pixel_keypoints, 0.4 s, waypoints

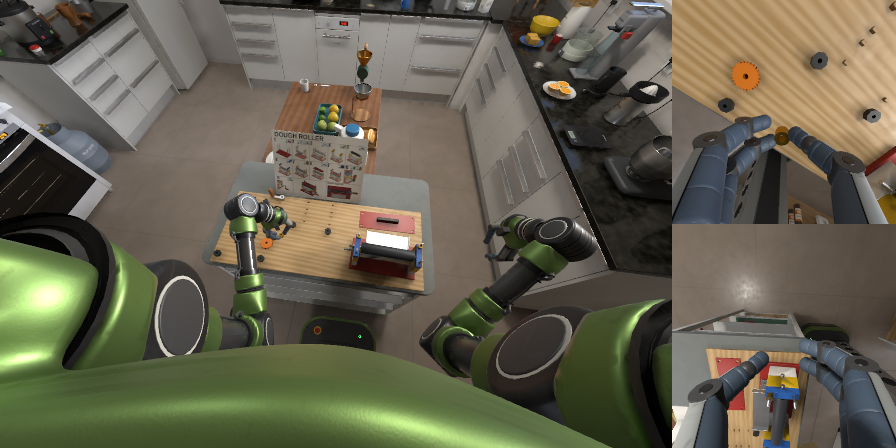R 489 76 709, 0 47 88, 0 88 -47, 32, tips 0 -25 146, 12 24 146, -12 24 147. L -212 35 864, -1 47 88, 92 -34 19, 14, tips 0 13 146, 12 -22 147, -12 -14 147. Base. Head 8 62. Camera 1825, 0 -47 -88

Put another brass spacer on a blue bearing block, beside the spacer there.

R679509500649521503655548497t500500500i500500500m500500500 L479498417485521425479522430t500497499i500500500m500507498 B500500500
